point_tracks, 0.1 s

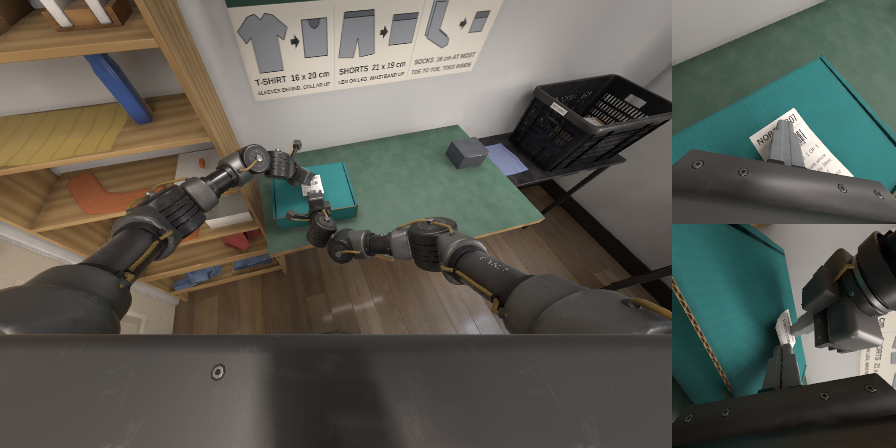R -80 -106 800, -18 -61 77, -6 -78 -63, 0. L -96 -178 850, 37 -4 93, 82 48 -30, 0. Base. Head 0 57. Camera 711, 0 -54 -84
0: (316.8, 212.4, 0.707)
1: (313.1, 195.7, 0.806)
2: (312.4, 190.8, 0.794)
10: (292.5, 170.3, 0.738)
11: (311.7, 177.1, 0.847)
12: (307.6, 174.9, 0.853)
base: (0.000, 0.000, 0.000)
head: (0.000, 1.002)

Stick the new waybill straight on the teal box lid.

0: (316.8, 212.1, 0.706)
1: (313.2, 196.8, 0.809)
2: (312.1, 189.0, 0.789)
10: (292.5, 170.3, 0.739)
11: (311.7, 177.2, 0.847)
12: (307.6, 175.0, 0.854)
